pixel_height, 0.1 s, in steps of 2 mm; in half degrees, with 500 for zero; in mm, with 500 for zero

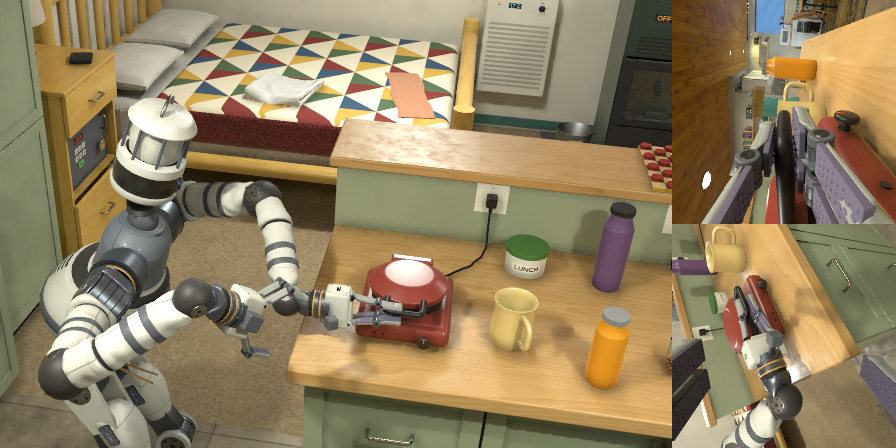R -53 982 1325, 66 57 48, -46 82 -34, 120. L 172 1068 1500, 99 0 -13, -1 100 -8, 14. Camera 2079, 2 50 87, 100 -5 0

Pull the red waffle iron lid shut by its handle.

R284324549 L393312504502500500498
